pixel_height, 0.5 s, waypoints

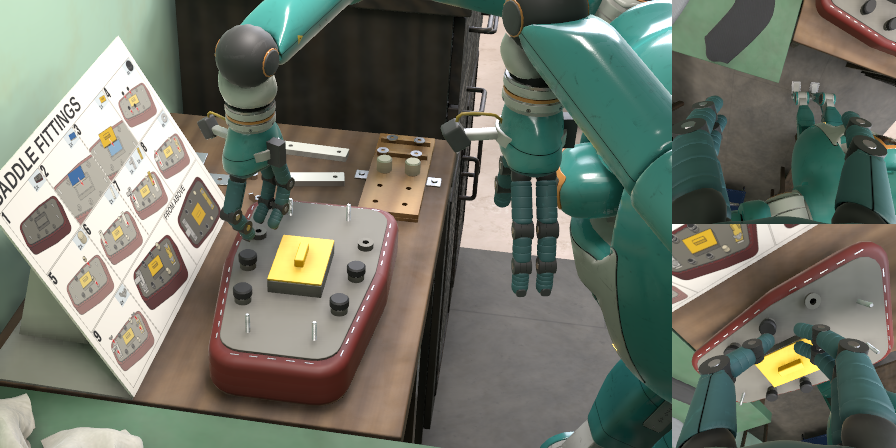R -91 792 1180, 2 100 3, 56 -3 83, 21, tips 0 -19 144, 12 19 146, -12 19 146. L 185 621 907, 0 100 0, -6 0 100, 126, tips 0 75 145, 12 -74 147, -12 -74 147. Base. Camera 912, 1 56 83, 100 -1 0

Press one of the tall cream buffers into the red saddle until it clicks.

R349151130499494501506t500497501i500503501m500503501 L516234291500500500500 B500500500
